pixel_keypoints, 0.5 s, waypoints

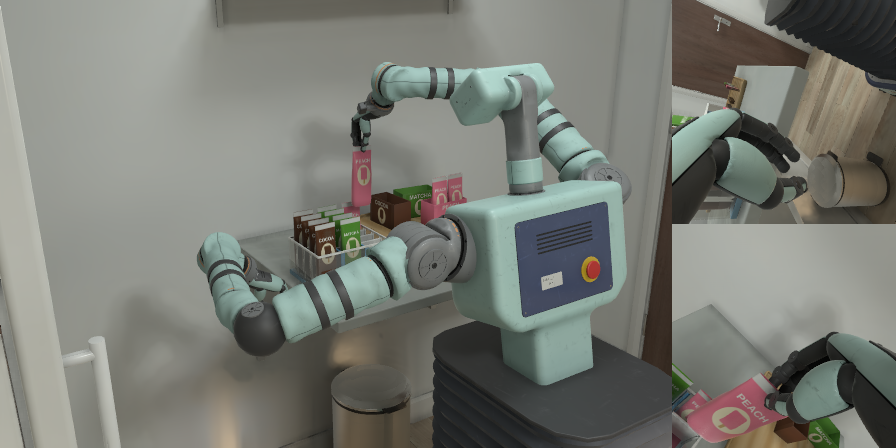R 63 -187 1704, -1 92 39, -50 -34 80, 0, tips 13 34 104, 20 46 105, 6 46 105. L -140 186 1537, 0 76 65, -96 19 -22, 13, tips 12 -27 104, 21 -53 105, 5 -52 105. Base. Camera 701, -2 -94 -33

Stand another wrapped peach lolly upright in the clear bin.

R521341499522414499518411499t502513495i498495498m498492496 L432566500427627500445621501t500500500i500500500m500500500 B500500500
